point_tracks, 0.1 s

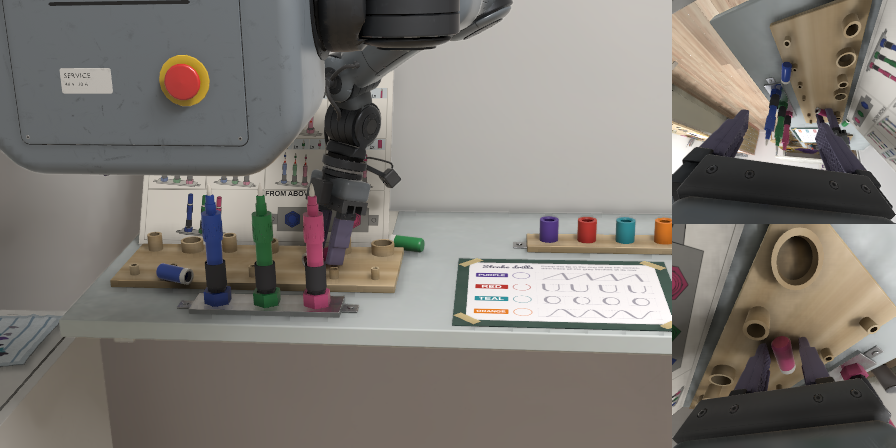R -17 45 1668, -21 97 15, 60 25 -76, 42. L -305 -102 1607, 53 84 -9, 58 -29 77, 94. Base. Camera 621, -4 -94 -33
0: (340.2, 176.9, 1.650)
1: (312.8, 246.6, 1.692)
2: (336.1, 257.1, 1.645)
10: (91.1, 88.8, 1.617)
11: (158.8, 146.5, 1.651)
12: (103.9, 164.5, 1.563)
base: (0.000, 0.000, 0.000)

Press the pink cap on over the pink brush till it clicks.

0: (340.2, 176.7, 1.650)
1: (317.8, 248.6, 1.681)
2: (330.9, 254.6, 1.655)
10: (91.2, 88.7, 1.617)
11: (158.8, 146.3, 1.651)
12: (104.0, 164.3, 1.563)
